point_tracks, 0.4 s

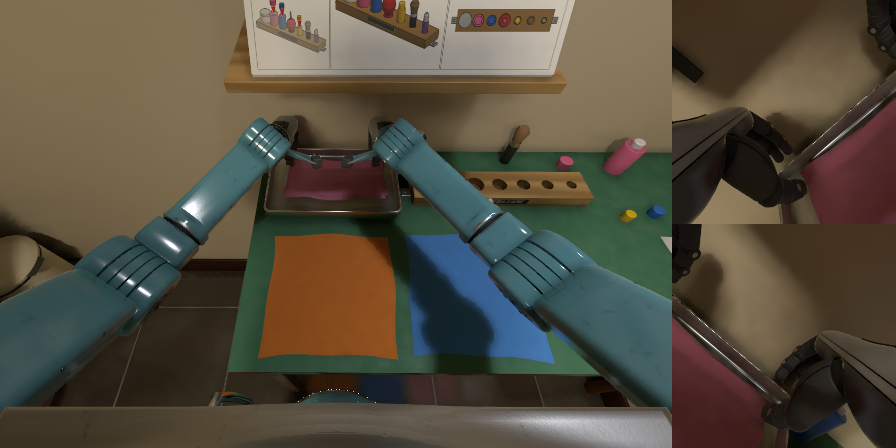R 90 -167 735, 0 31 95, 1 -95 31, 36, tips 15 21 124, 21 72 125, 4 72 125. L -103 -169 736, 0 30 95, -1 95 -30, 36, tips 15 -22 124, 21 -72 126, 4 -72 125. Base. Head 0 57. Camera 1361, 0 -54 -84
0: (380.8, 119.8, 0.621)
1: (374.0, 162.3, 0.727)
2: (373.3, 141.2, 0.744)
3: (0.015, 0.021, 0.124)
4: (0.021, 0.072, 0.125)
5: (0.004, 0.072, 0.125)
10: (283.1, 119.1, 0.622)
11: (290.5, 161.4, 0.728)
12: (291.8, 140.4, 0.745)
13: (0.015, -0.022, 0.124)
14: (0.021, -0.072, 0.126)
15: (0.004, -0.072, 0.125)
base: (0.000, 0.000, 0.000)
head: (0.000, 1.000)

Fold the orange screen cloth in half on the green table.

0: (381.7, 124.3, 0.611)
1: (374.7, 167.7, 0.716)
2: (373.9, 144.7, 0.735)
3: (0.015, 0.020, 0.124)
4: (0.021, 0.074, 0.125)
5: (0.004, 0.074, 0.125)
10: (282.4, 123.9, 0.612)
11: (290.0, 167.0, 0.717)
12: (291.4, 144.2, 0.736)
13: (0.015, -0.020, 0.124)
14: (0.021, -0.074, 0.126)
15: (0.004, -0.074, 0.125)
head: (0.002, 1.000)
